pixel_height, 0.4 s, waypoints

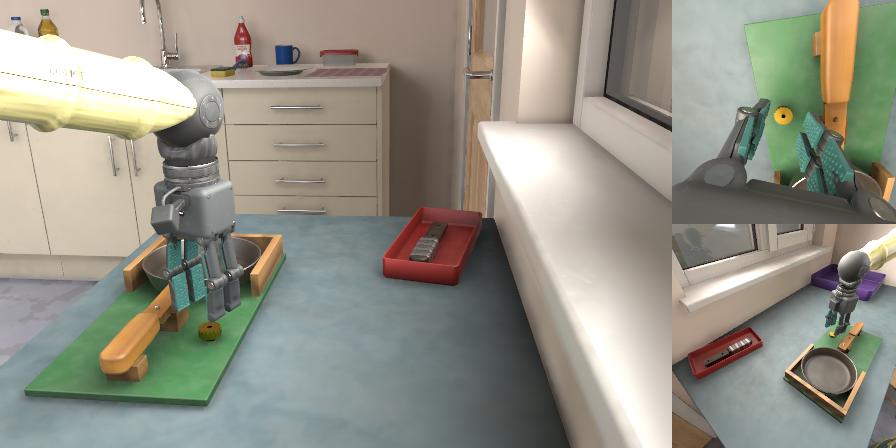R -171 336 698, 0 100 0, -86 0 52, 46. Camera 409, -1 33 94, 100 3 0

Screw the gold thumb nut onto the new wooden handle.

R208319039500500500500
